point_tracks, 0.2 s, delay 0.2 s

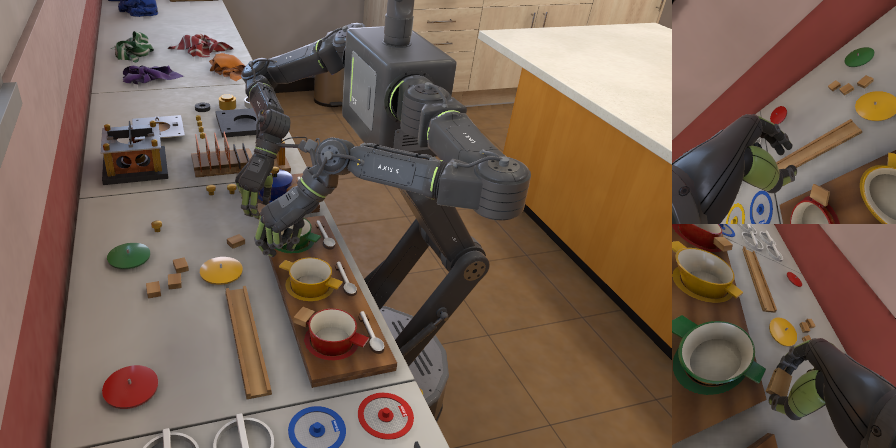R -201 -40 1557, -4 82 57, -48 48 -73, 34, tips 16 21 124, 24 70 125, 7 70 125, -10 43 56, -22 42 51. L -109 45 1184, -4 83 56, 95 -15 28, 23, tips 15 -28 124, 24 -66 126, 6 -65 125, -10 -40 66, -21 -39 59. Base. Camera 936, 4 -83 -56
0: (256.4, 167.5, 1.489)
1: (264.0, 202.9, 1.577)
2: (252.1, 212.5, 1.538)
3: (0.016, 0.021, 0.124)
4: (0.024, 0.070, 0.125)
5: (0.007, 0.070, 0.125)
6: (-0.010, 0.043, 0.056)
7: (-0.022, 0.042, 0.051)
10: (279.1, 194.1, 1.117)
11: (290.4, 243.9, 1.190)
12: (269.3, 247.3, 1.178)
13: (0.015, -0.028, 0.124)
14: (0.024, -0.066, 0.126)
15: (0.006, -0.065, 0.125)
16: (-0.010, -0.040, 0.066)
17: (-0.021, -0.039, 0.059)
base: (0.000, 0.000, 0.000)

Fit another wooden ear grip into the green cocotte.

0: (256.3, 174.1, 1.501)
1: (262.4, 210.3, 1.583)
2: (253.7, 217.3, 1.555)
3: (0.016, 0.037, 0.121)
4: (0.023, 0.061, 0.124)
5: (0.006, 0.062, 0.123)
6: (-0.011, 0.042, 0.056)
10: (279.1, 194.2, 1.116)
11: (290.3, 244.0, 1.190)
12: (269.3, 247.4, 1.178)
13: (0.015, -0.027, 0.124)
17: (-0.021, -0.040, 0.059)
